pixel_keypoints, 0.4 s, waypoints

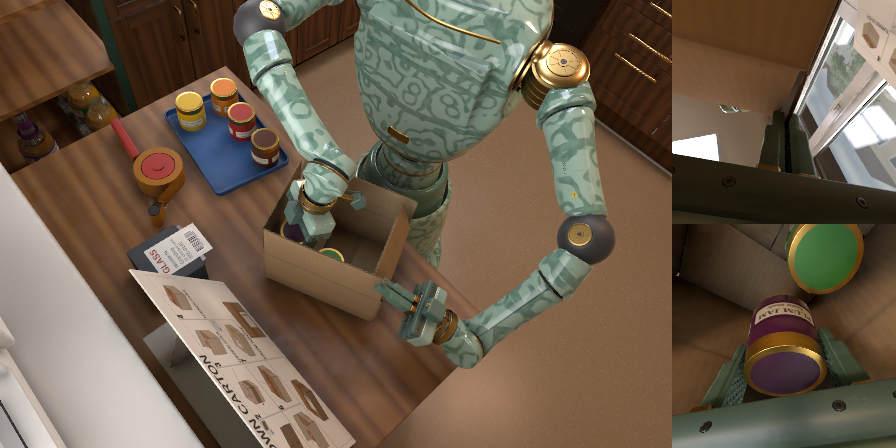R -79 27 1059, -33 56 76, 38 82 -44, 65. L 86 112 960, -79 -56 -25, -39 77 -50, 2. Base. Camera 1054, 9 -51 -86

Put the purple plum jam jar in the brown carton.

R476493561452519552464563558 L595641500545595501548584499 B500499500
